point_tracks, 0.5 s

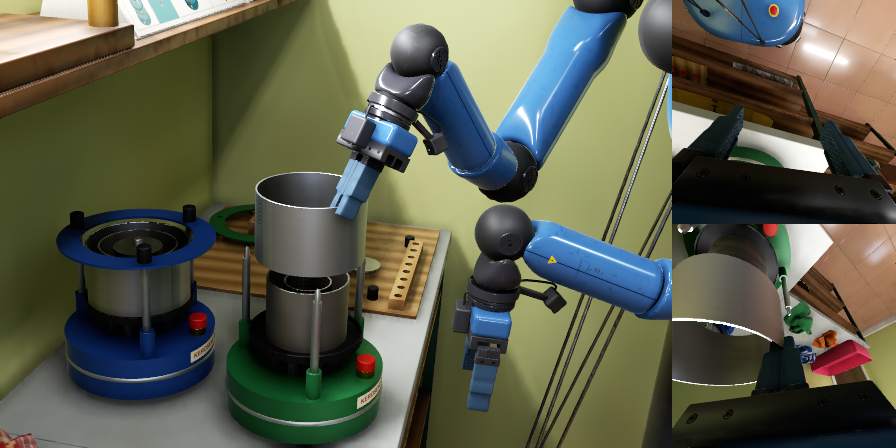R 11 -21 1109, -43 90 4, 58 31 -75, 4. L 194 219 1180, -11 93 36, -8 35 -93, 94. Base. Camera 719, 5 -93 -36
0: (383.7, 124.0, 1.104)
1: (338.3, 204.2, 1.118)
2: (349.1, 209.7, 1.100)
10: (489.4, 303.0, 1.137)
11: (477.7, 402.4, 1.127)
12: (471.6, 359.3, 1.233)
base: (0.000, 0.000, 0.000)

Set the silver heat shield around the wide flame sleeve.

0: (383.0, 149.7, 1.115)
1: (338.4, 228.9, 1.128)
2: (347.4, 234.0, 1.113)
10: (489.8, 303.0, 1.136)
11: (478.1, 402.4, 1.127)
12: (471.9, 359.3, 1.233)
